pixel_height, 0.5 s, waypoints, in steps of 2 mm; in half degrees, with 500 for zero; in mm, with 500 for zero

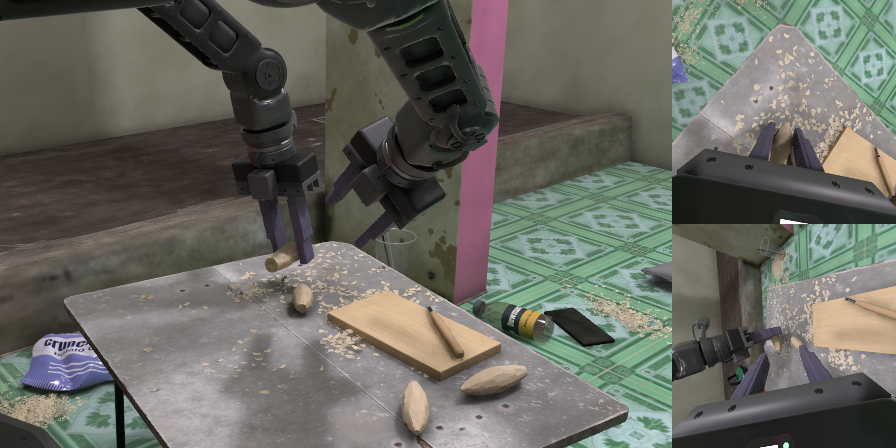R 23 339 961, -36 67 65, 58 71 -40, 52. L -56 443 1103, 18 98 5, 86 -14 -49, 31. Camera 785, 0 34 94, 100 -1 0

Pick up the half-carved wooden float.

R351216223 L321238190477505464470
